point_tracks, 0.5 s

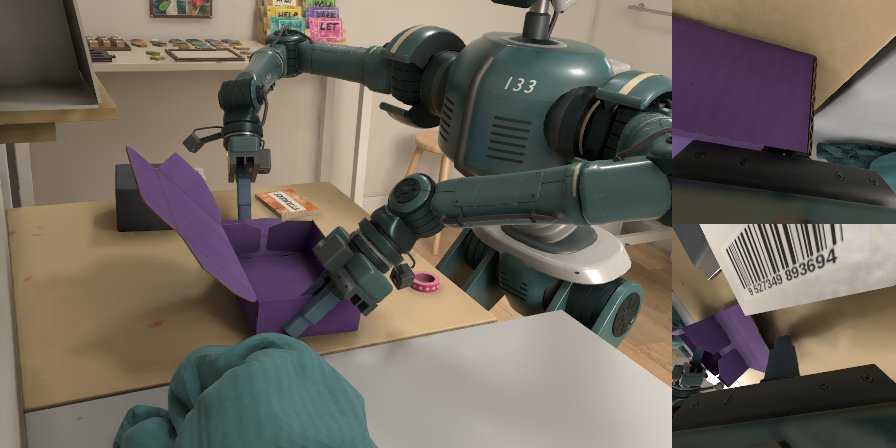R -149 -11 1166, 6 98 -20, -18 21 96, 0. L -52 120 865, -73 68 6, 35 46 -82, 6. Base. Camera 1275, 7 -92 -39
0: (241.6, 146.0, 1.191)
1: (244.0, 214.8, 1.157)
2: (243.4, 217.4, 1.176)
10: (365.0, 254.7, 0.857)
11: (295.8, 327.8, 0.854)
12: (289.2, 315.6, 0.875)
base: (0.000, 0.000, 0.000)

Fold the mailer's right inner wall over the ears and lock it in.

0: (242.1, 117.0, 1.114)
1: (245.5, 189.7, 1.080)
2: (242.9, 193.0, 1.099)
10: (365.5, 258.5, 0.859)
11: (294.8, 329.4, 0.857)
12: (289.7, 319.9, 0.874)
